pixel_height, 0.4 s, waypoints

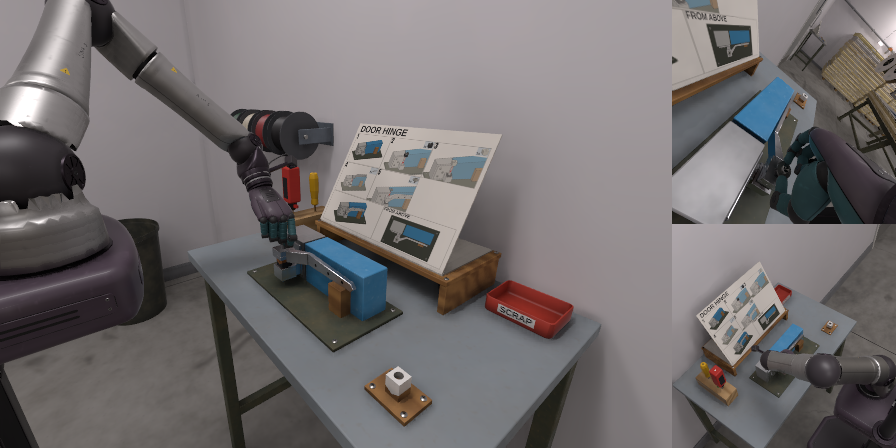R -125 313 692, 0 100 0, 61 0 -79, 8, tips 18 30 106, 18 63 108, 6 44 67, -10 40 59, -21 40 54. Base. Camera 416, 0 35 94, 100 1 0

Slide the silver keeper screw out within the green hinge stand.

R281240115500500500496t500501499i501497498m500501498r500501500l500501499 B500500500
